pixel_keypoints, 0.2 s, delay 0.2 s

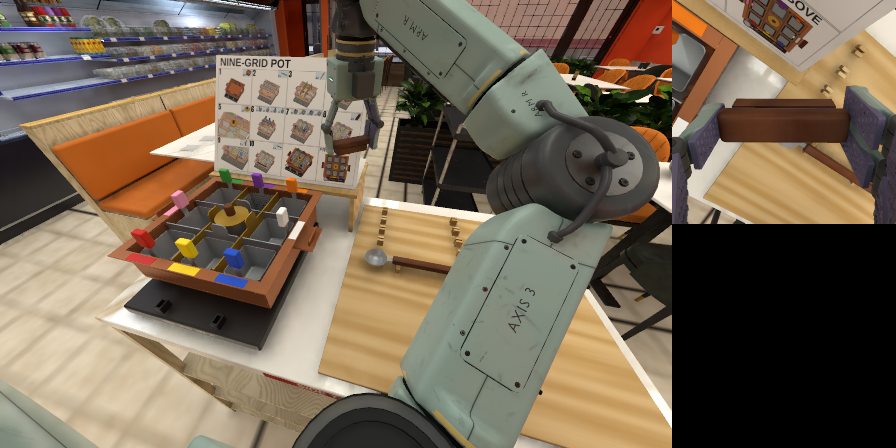R 31 -172 476, 0 69 73, 93 -26 25, 82. Base. Camera 1344, 0 -76 -65

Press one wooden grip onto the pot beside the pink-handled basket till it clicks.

R460278485445386474485370498 B500500500
